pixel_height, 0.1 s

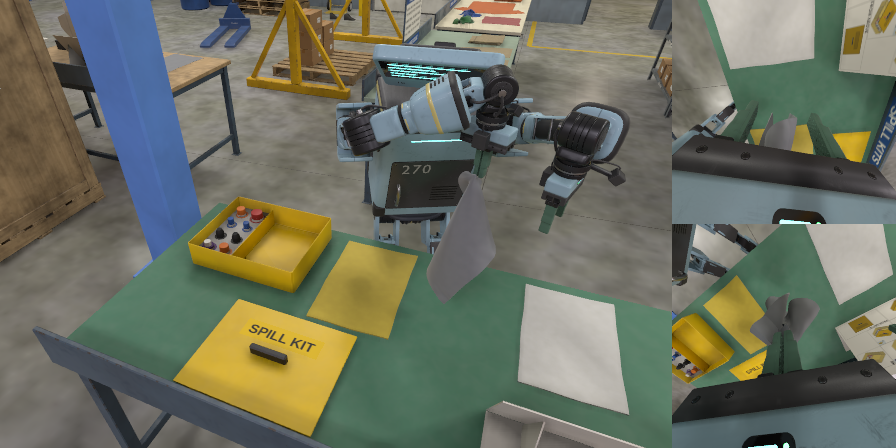R 338 523 920, 0 100 3, 74 2 -67, 2. L 472 573 792, 0 100 3, -67 2 -74, 70. Base. Camera 996, -1 59 81, 100 1 0

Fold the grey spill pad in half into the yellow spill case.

R478175459500500500499 L549222410500500500500 B500500500
